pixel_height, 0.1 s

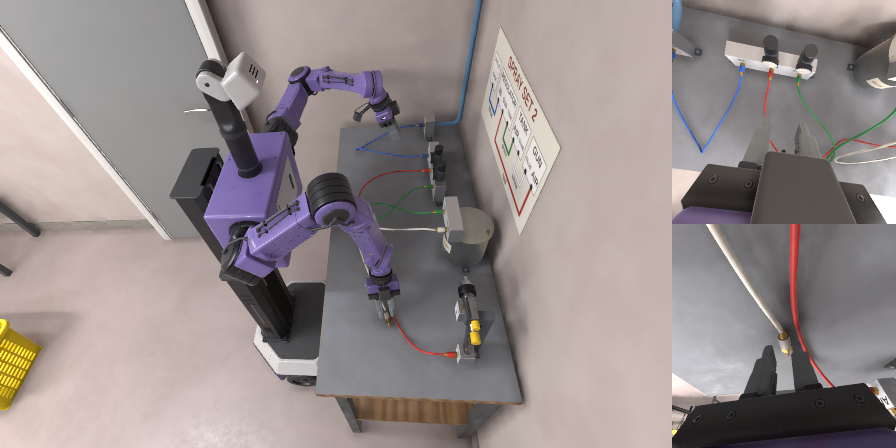R 26 1044 478, 5 90 -43, 99 0 12, 24. L 113 797 1030, 38 93 -2, -7 0 -100, 34. Base. Camera 1080, -10 77 63, 99 12 0

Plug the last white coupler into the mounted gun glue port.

R385313020500500500500 L395132284 B500500500
